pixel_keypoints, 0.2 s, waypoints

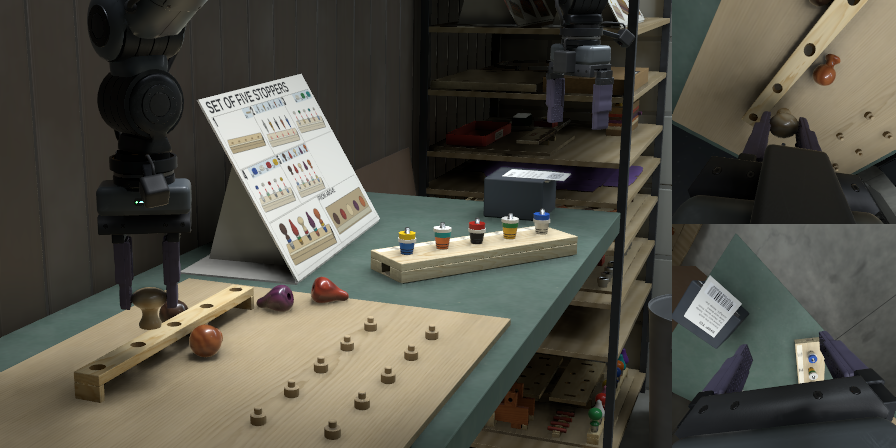R 407 -178 1750, 1 97 23, 53 19 -82, 94. L -201 76 1115, 0 97 23, 99 -3 10, 38. Base. Camera 439, -1 -97 -23

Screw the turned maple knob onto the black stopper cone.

R742234500 L346424535360582533341583536 B500500500
